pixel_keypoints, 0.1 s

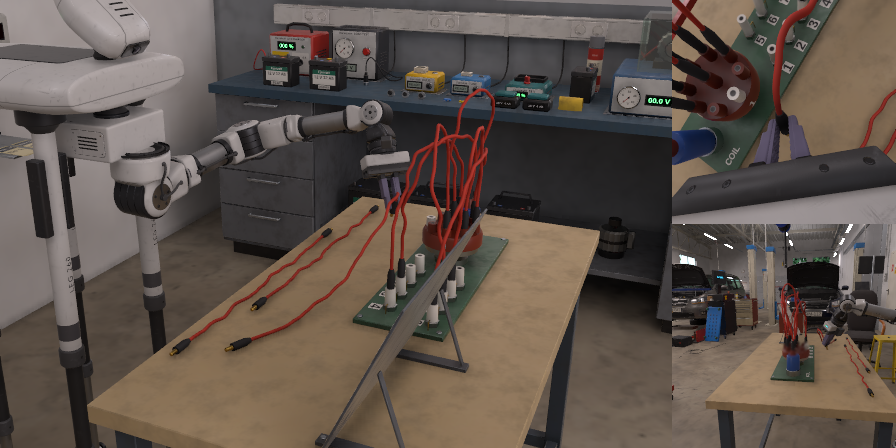R 136 -48 1876, 17 98 -13, -95 13 -28, 14. Base. Camera 1566, 0 -94 -35

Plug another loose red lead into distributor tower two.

R551396502570462496562465497 B500500500
